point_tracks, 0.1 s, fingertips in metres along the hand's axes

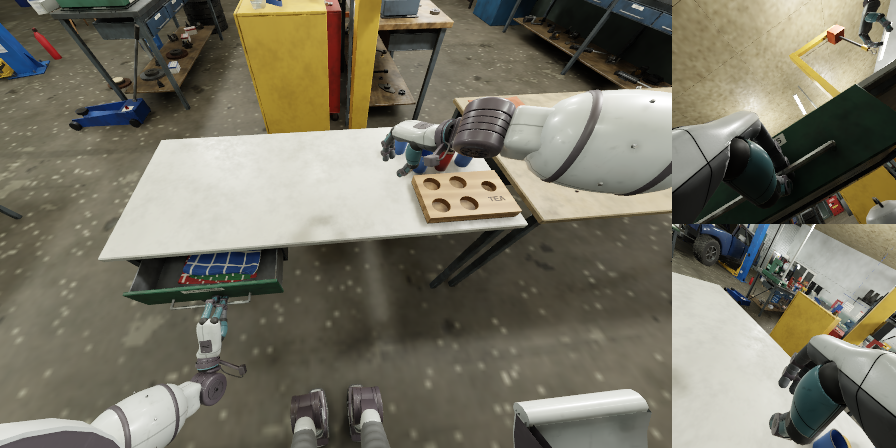R 168 -174 639, -10 38 92, -49 -82 29, 41, tips 21 27 153, 30 88 154, 6 89 154. L -389 261 770, -8 -65 75, 2 76 65, 0, tips 19 -46 152, 29 -57 152, 7 -58 150. Base. Camera 1445, 0 -55 -83
0: (411.5, 130.1, 0.529)
1: (400.1, 170.2, 0.630)
2: (388.1, 154.3, 0.648)
3 thumb: (0.021, 0.027, 0.153)
4 index: (0.030, 0.088, 0.154)
5 middle: (0.006, 0.089, 0.154)
10: (209.9, 334.8, 0.679)
11: (222.7, 300.5, 0.776)
12: (220.7, 297.4, 0.763)
13 thumb: (0.019, -0.046, 0.152)
14 index: (0.029, -0.057, 0.152)
15 middle: (0.007, -0.058, 0.150)
base: (0.000, 0.000, 0.000)

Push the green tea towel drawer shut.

0: (411.3, 130.1, 0.530)
1: (399.9, 170.2, 0.631)
2: (387.9, 154.4, 0.649)
5 middle: (0.006, 0.088, 0.155)
10: (212.0, 319.9, 0.702)
11: (223.8, 288.4, 0.799)
12: (221.9, 285.1, 0.786)
13 thumb: (0.025, -0.074, 0.141)
14 index: (0.029, -0.043, 0.146)
15 middle: (0.007, -0.057, 0.150)
